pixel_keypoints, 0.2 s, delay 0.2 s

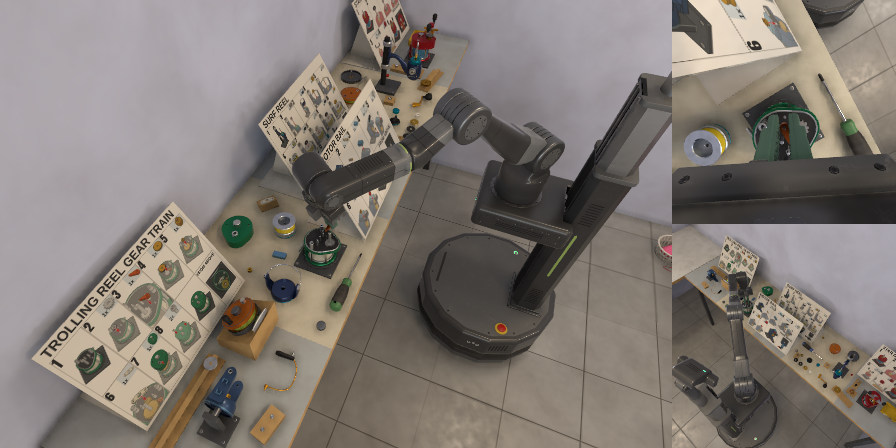R -14 -5 1154, 17 49 85, 66 59 -47, 10. Base. Camera 1822, 0 -64 -77

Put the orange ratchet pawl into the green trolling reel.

R485472521491503517497509522 B500500500
